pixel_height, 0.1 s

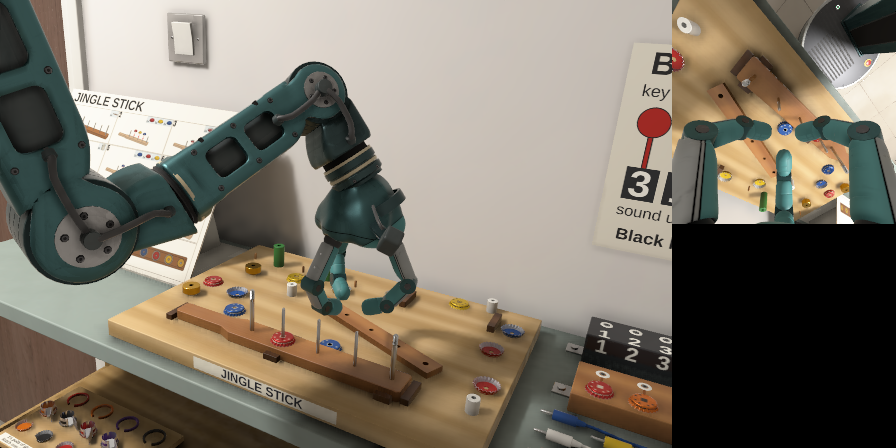R 29 313 607, -7 100 -1, -97 -6 24, 30, tips 0 -24 137, 20 11 136, -20 11 136. Base. Camera 414, 2 33 95, 100 -5 0

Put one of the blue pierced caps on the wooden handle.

R344309096497515510516t500492501i508505500m493504500 B500500500
